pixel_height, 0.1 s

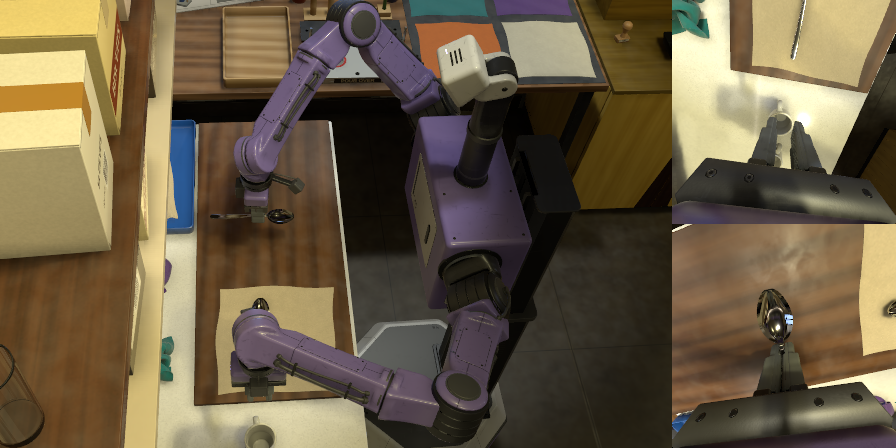R -90 1460 1076, 0 100 0, -1 0 -100, 6. L -60 1387 619, 0 100 0, 100 0 7, 22. Base. Camera 1540, 5 81 59, 100 -6 0

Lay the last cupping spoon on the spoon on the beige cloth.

R258233079499474500501 L259391153 B500500500
